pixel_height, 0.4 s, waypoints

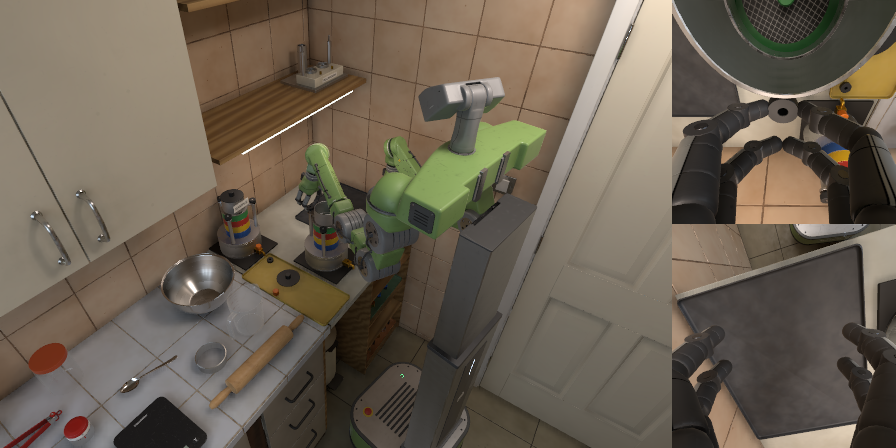R 234 1031 1419, 1 100 0, -76 0 -65, 105, tips 19 -61 146, 18 61 146, -18 61 147, -18 -61 147. L -115 974 1312, -20 97 14, -59 0 -81, 21, tips 18 17 147, 18 -20 146, -18 -9 143, -18 6 143. Base. Camera 1221, 0 63 77, 100 0 0

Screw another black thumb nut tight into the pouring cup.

R389199190500500500501t500500500i500500501m500500500r500499500 L306203247500500500485t500494498i500508497m500497501r500503501 B500500500
